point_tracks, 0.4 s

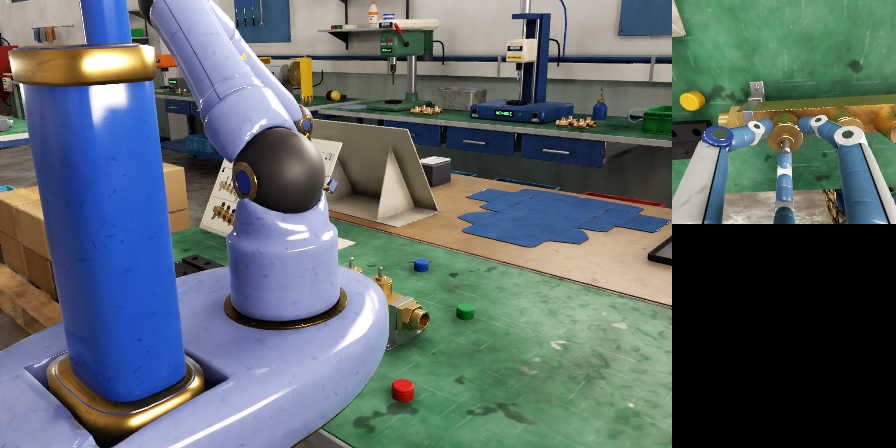R -72 53 1189, 3 95 30, 21 29 -94, 33, tips 0 -23 146, 22 13 146, -22 14 146. Base. Camera 506, -3 -95 -30
0: (296.0, 191.0, 1.153)
1: (296.8, 245.3, 1.214)
2: (300.9, 254.1, 1.164)
3: (0.000, -0.023, 0.146)
4: (0.022, 0.013, 0.146)
5: (-0.022, 0.014, 0.146)
base: (0.000, 0.000, 0.000)

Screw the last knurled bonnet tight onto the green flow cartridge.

0: (296.3, 190.7, 1.154)
1: (298.8, 246.0, 1.209)
2: (300.0, 252.5, 1.172)
3: (0.000, -0.011, 0.141)
4: (0.007, 0.003, 0.139)
5: (-0.006, 0.002, 0.138)
